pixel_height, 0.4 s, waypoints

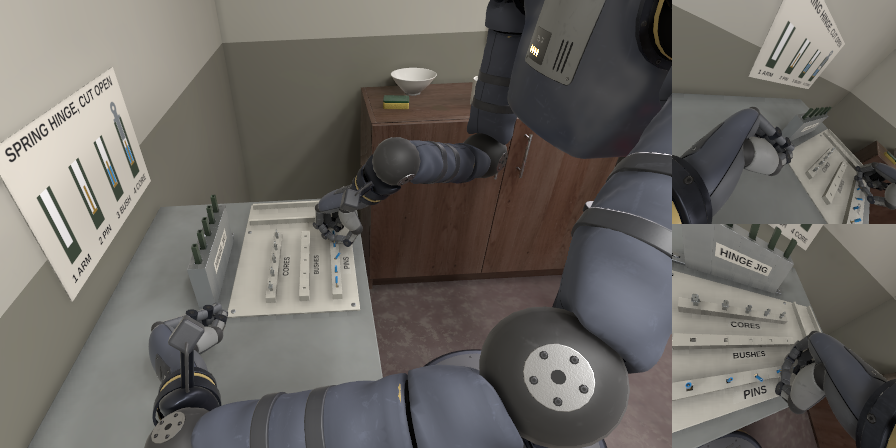R -16 488 621, -2 100 -2, -82 -1 57, 0, tips 18 40 103, 20 51 104, 7 44 68, -10 41 61, -21 40 55. L -182 430 396, 31 34 89, 94 0 -33, 0, tips 14 -39 123, 22 -48 125, 4 -49 125, -12 -51 122, -28 -53 110. Base. Camera 499, -2 58 81, 100 3 0

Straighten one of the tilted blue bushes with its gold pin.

R336243010502500497500t500501503i499498503m500500500r500500500l500500501 L213314068500500500500t501497500i500498500m500500499r500500500l500500500 B500500500
